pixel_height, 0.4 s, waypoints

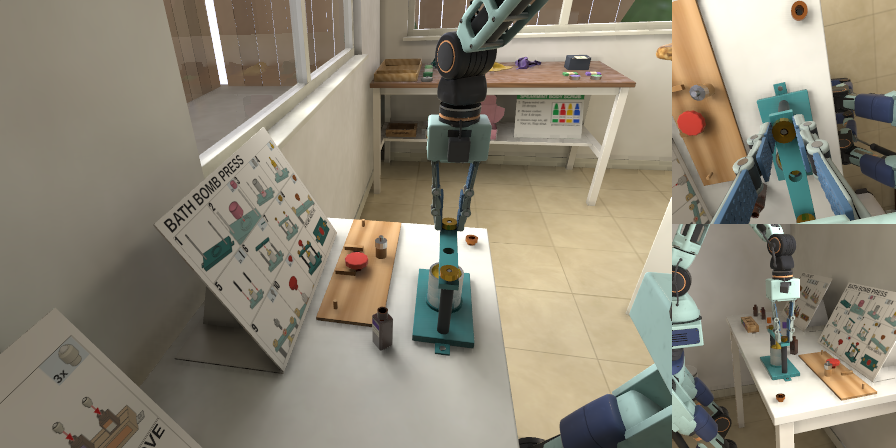R 188 385 662, 1 100 1, 98 0 -18, 26. Base. Camera 533, -3 50 86, 100 5 0

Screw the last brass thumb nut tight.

R448217148501603501474 B500500500
